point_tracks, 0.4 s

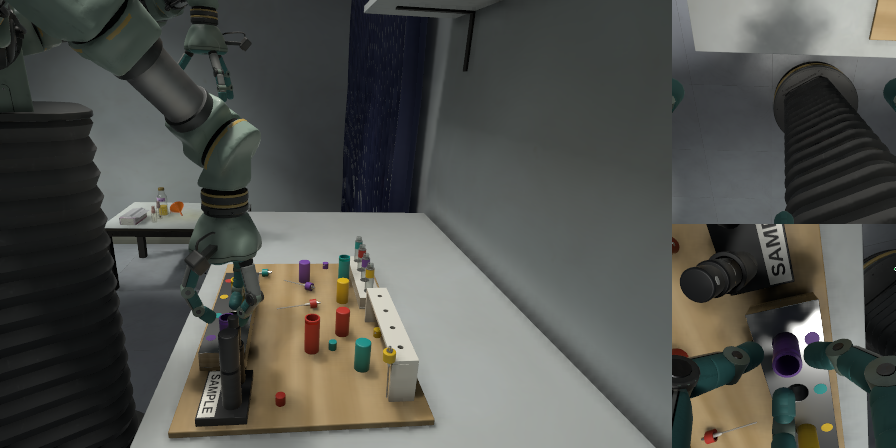R -154 123 580, -6 94 33, -80 -24 55, 34, tips 0 -25 147, 21 12 146, -22 13 146. L -303 -308 964, -4 94 33, 61 29 -74, 142, tips 0 82 147, 71 -41 147, -71 -41 147. Base. Camera 400, 4 -94 -33
0: (225.0, 230.7, 0.540)
1: (240.2, 316.1, 0.565)
2: (215.3, 302.5, 0.594)
3: (0.000, -0.025, 0.147)
4: (0.021, 0.012, 0.146)
5: (-0.022, 0.013, 0.146)
10: (204.5, 38.3, 0.924)
11: (221.4, 95.2, 0.904)
12: (195.6, 91.9, 1.024)
13: (0.000, 0.082, 0.147)
14: (0.071, -0.041, 0.147)
15: (-0.071, -0.041, 0.147)
base: (0.000, 0.000, 0.000)

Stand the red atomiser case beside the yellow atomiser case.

0: (276.8, 215.8, 0.544)
1: (290.1, 301.2, 0.569)
2: (262.9, 288.6, 0.599)
4: (0.022, 0.012, 0.146)
10: (204.5, 38.3, 0.925)
11: (221.4, 95.2, 0.904)
12: (195.6, 91.9, 1.024)
